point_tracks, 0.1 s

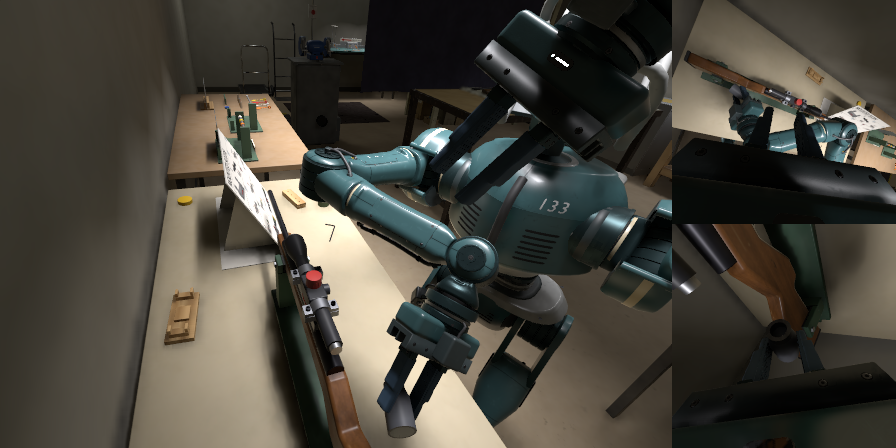R 83 234 426, -48 88 -5, 80 46 38, 35. L 111 -44 299, -56 63 53, -42 -77 47, 30. Base. Camera 629, 7 -83 -55
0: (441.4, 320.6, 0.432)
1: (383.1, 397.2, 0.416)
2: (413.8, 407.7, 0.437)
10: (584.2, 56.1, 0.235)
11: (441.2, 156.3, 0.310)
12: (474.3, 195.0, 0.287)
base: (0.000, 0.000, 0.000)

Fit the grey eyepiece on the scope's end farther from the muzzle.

0: (412.6, 315.2, 0.431)
1: (364.4, 394.3, 0.427)
2: (375.3, 396.6, 0.436)
10: (583.7, 55.6, 0.235)
11: (440.9, 155.9, 0.311)
12: (474.0, 194.6, 0.287)
